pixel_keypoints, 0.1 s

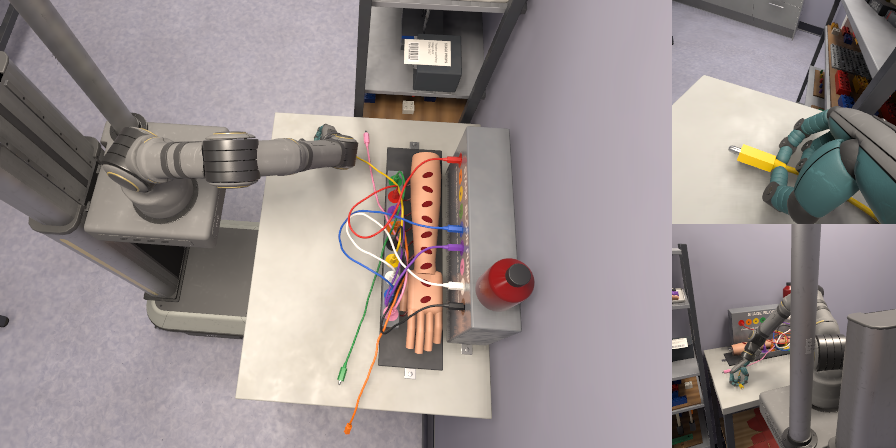R -54 -201 1234, -46 27 84, 28 -86 43, 0, tips 15 32 90, 18 46 90, 5 37 59. Base. Camera 1901, -1 -35 -94

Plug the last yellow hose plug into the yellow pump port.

R502350494478388493481375496t501510495i499492495m500500497 B500500500
